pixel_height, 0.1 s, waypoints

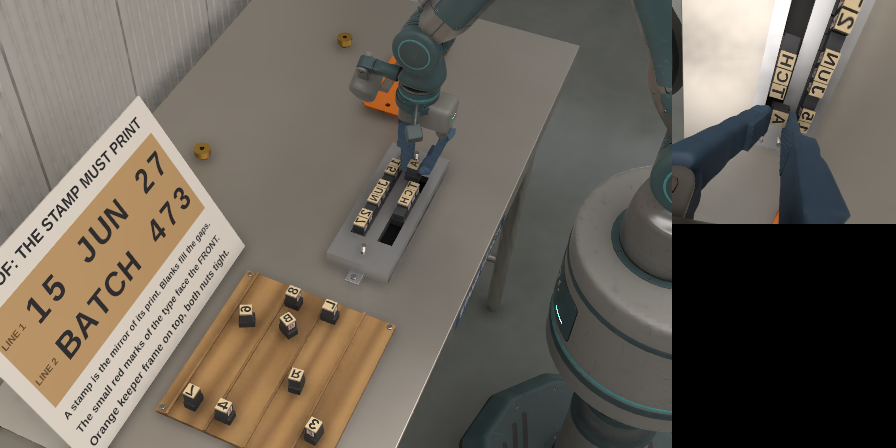R 124 1066 1058, -1 100 1, -91 -1 42, 17. Base. Camera 1129, 0 76 66, 100 0 0

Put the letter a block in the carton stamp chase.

R410162063500500500495 B501501500
